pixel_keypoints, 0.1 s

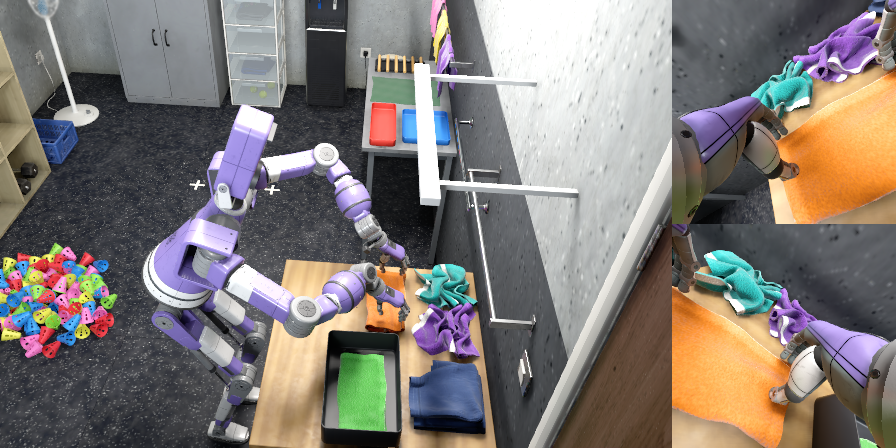R 188 304 2022, -2 75 66, 100 7 -5, 50, tips 15 15 125, 21 79 125, 4 80 125, -13 80 122. L 208 172 2173, -2 75 66, -100 -7 5, 50, tips 15 -14 124, 21 -80 126, 4 -79 126, -12 -80 122. Base. Camera 2391, 2 -75 -66

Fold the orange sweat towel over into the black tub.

R557599503545633503563635503t501514498i500492499m500496499r500498500 L559536503548570503564572503t501491499i500505499m500503499r500503500 B500500500
